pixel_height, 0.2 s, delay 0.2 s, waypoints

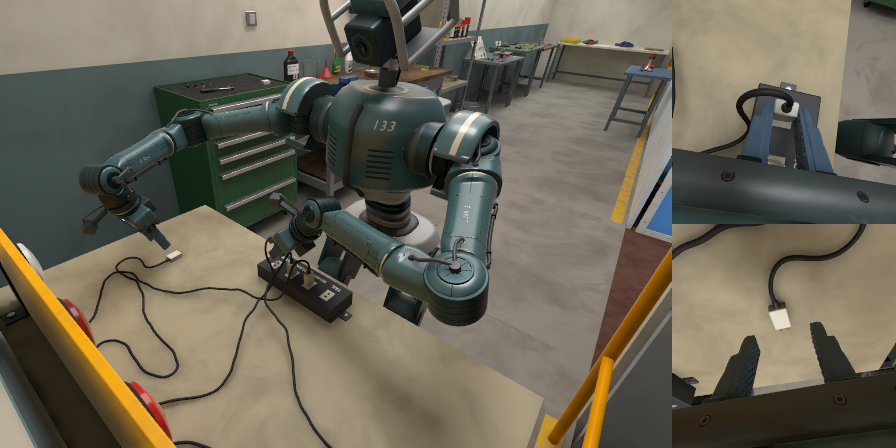R -425 537 751, 22 93 31, -81 0 58, 50. L -116 523 704, -50 76 41, 63 0 78, 21. Base. Camera 611, 2 53 85, 100 -4 0

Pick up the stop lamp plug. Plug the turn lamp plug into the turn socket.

R157239075500500500500 L278250087500500500479 B499500500
